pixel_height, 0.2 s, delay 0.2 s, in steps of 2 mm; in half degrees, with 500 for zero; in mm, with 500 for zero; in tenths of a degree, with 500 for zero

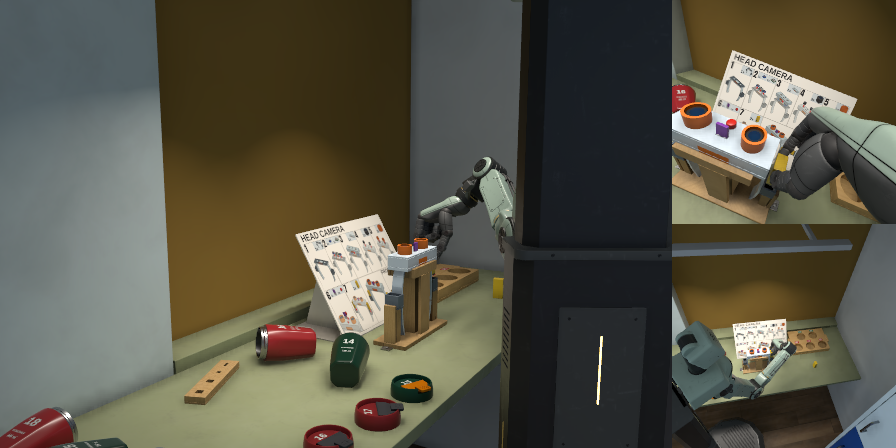R 247 348 1712, -19 95 -23, -81 -2 58, 13, tips 20 34 148, 21 77 150, 8 54 76, -14 52 68. Base. Camera 1327, 0 16 99, 100 1 0

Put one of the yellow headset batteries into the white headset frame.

R429252488500500500487t503521494i503480493m500500500r500500500 B500500500
